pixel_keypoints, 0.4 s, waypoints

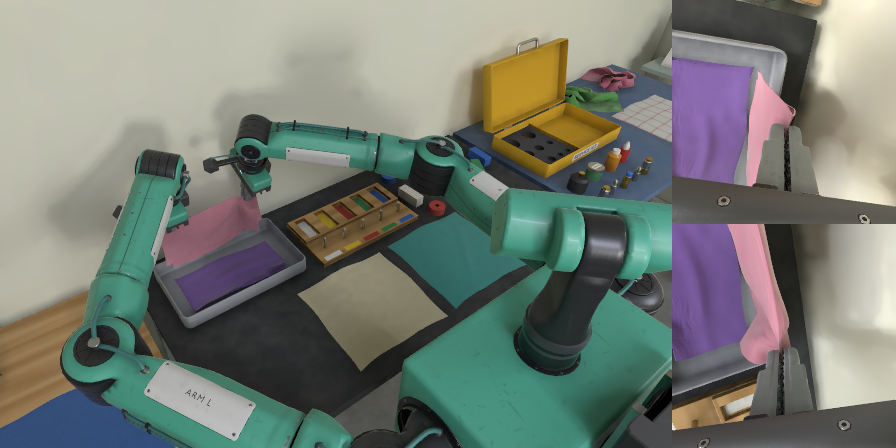R -213 -72 1182, -22 51 83, -55 -77 32, 2. L -370 5 1094, -21 50 84, -55 -77 32, 2. Base. Camera 1748, 0 -76 -65

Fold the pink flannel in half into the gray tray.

R412409510410456510406450508 L327456511330497509333504511 B500500500
